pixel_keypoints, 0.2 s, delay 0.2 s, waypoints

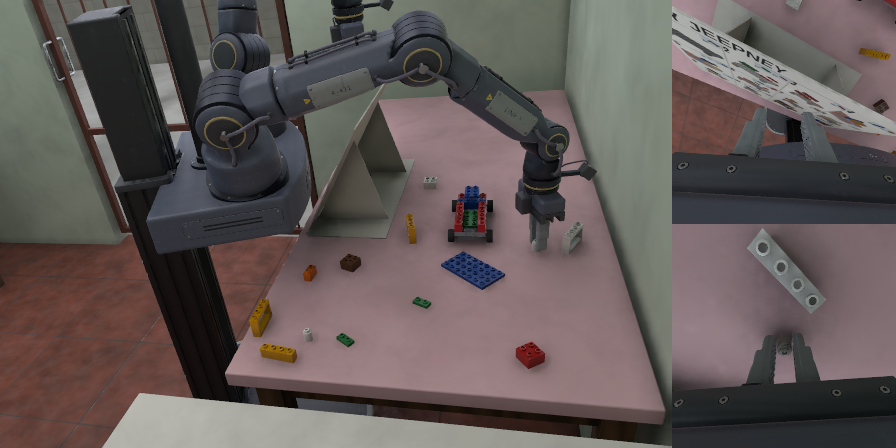R 411 34 1139, 13 86 50, 12 49 -86, 17. L 46 -347 1299, 14 85 50, 10 49 -86, 36. Base. Camera 1417, -14 -85 -50

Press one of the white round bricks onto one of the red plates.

R703439497698514490702521503 L512196500
